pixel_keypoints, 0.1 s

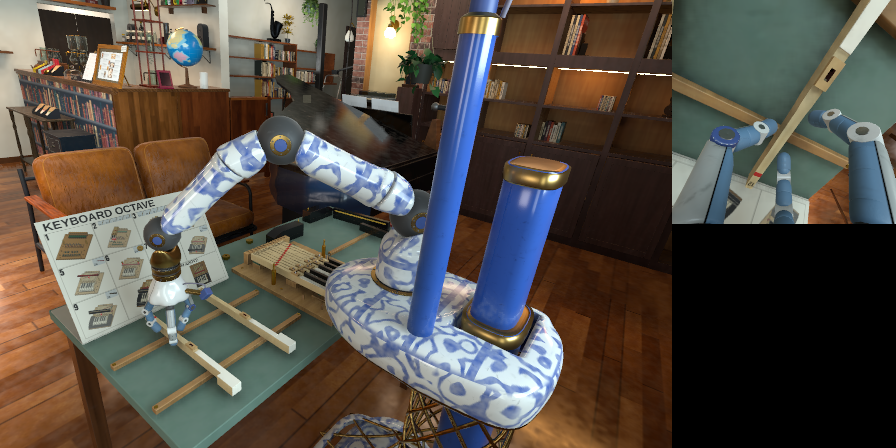R -390 252 908, -7 92 38, -61 26 -75, 48, tips 0 -18 146, 34 20 146, -34 20 146. Base. Camera 650, 8 -92 -38

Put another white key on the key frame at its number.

R333593501349648498326665504t500500500i500500500m500500500 B500500500
